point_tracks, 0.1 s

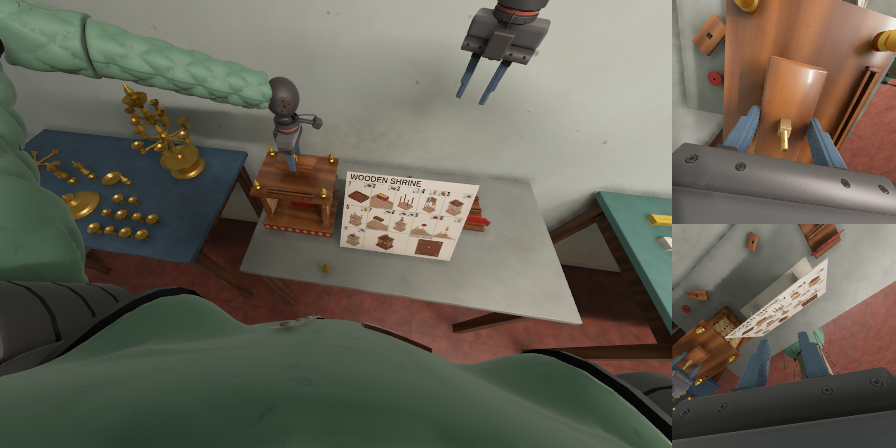R 283 -269 462, 0 51 86, 85 45 -27, 36. L -136 -212 743, 0 52 86, -15 85 -51, 58. Base. Head 9 59. Camera 1589, 0 -51 -86
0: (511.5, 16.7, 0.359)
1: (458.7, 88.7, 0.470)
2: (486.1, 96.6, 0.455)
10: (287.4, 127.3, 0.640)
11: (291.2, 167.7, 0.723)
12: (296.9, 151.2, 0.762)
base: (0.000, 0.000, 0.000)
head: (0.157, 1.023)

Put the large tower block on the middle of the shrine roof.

0: (511.6, 16.7, 0.359)
1: (458.8, 88.7, 0.469)
2: (486.2, 96.6, 0.454)
10: (287.7, 129.1, 0.644)
11: (291.9, 167.9, 0.730)
12: (296.8, 153.6, 0.764)
